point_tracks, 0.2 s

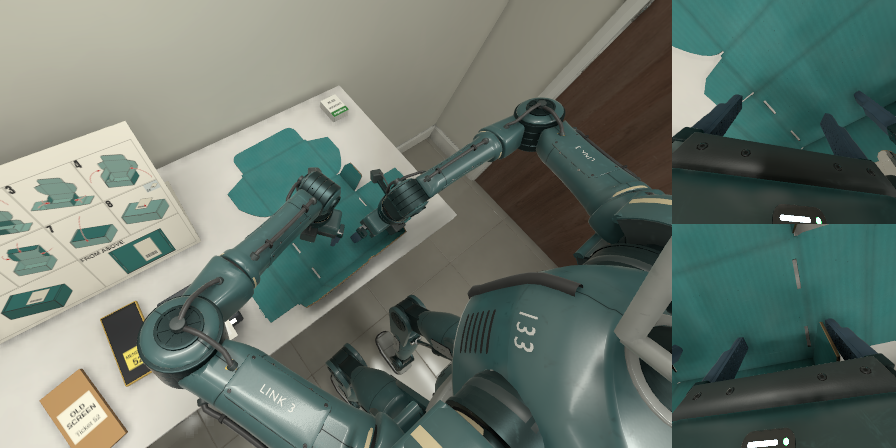R 93 4 818, -23 26 94, 77 -54 34, 109. L -64 24 745, -17 37 91, 97 25 7, 110. Base. Camera 750, 13 -40 -91
0: (389.7, 210.5, 0.706)
1: (352.4, 238.4, 0.797)
2: (389.5, 211.2, 0.840)
10: (312.9, 212.7, 0.636)
11: (334.5, 240.3, 0.750)
12: (280.2, 226.6, 0.741)
base: (0.000, 0.000, 0.000)

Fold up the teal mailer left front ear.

0: (387.5, 212.5, 0.713)
1: (351.4, 239.8, 0.806)
2: (388.7, 212.2, 0.847)
10: (311.0, 217.8, 0.620)
11: (333.5, 245.2, 0.734)
12: (277.7, 232.2, 0.723)
